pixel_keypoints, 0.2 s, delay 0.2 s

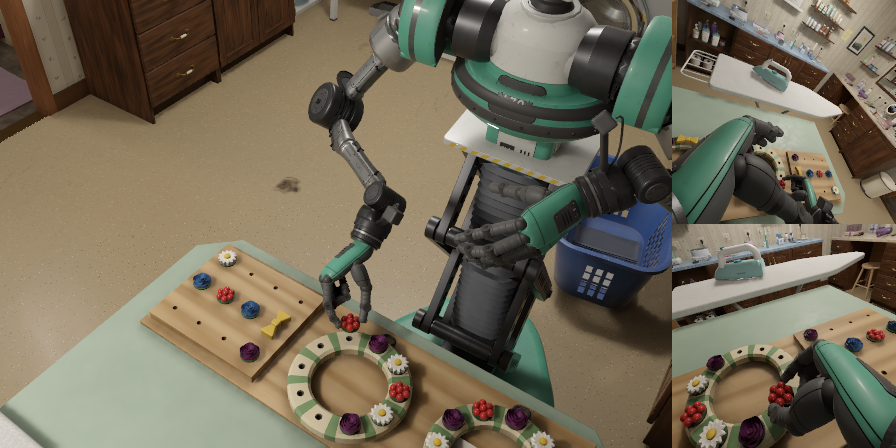R 24 167 1187, 17 99 2, -96 17 -20, 17, tips 15 24 124, 15 68 125, 7 45 63, -10 43 55, -22 41 51. L 207 -14 959, -75 -4 66, 51 -67 54, 96, tips 15 12 123, 21 -106 124, 4 -106 125, -13 -107 122, -28 -104 102. Camera 1021, 1 -73 -69

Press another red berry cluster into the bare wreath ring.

R500550507517646505505650508t502517496i502483495m500500500r500500500l500500500 L723487500
